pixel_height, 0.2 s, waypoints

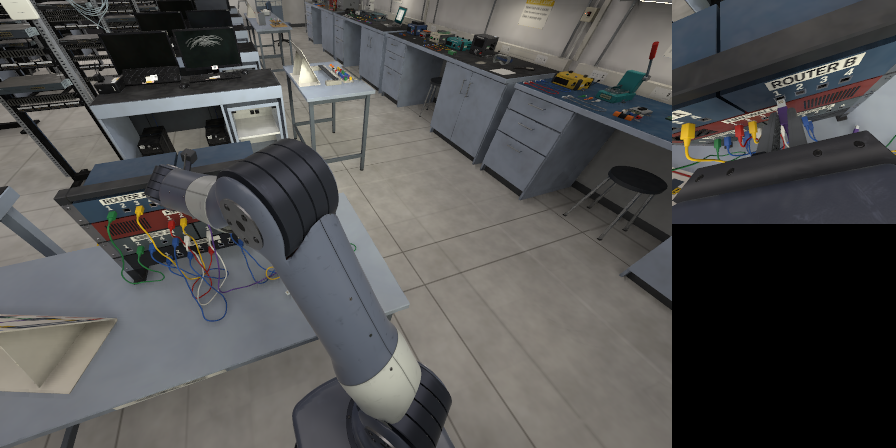R -359 451 541, -23 70 67, 94 0 33, 13. Base. Head -20 45. Camera 753, 0 71 71, 100 0 0

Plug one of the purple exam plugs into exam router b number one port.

R202197302500500500487 B500500500 E501500
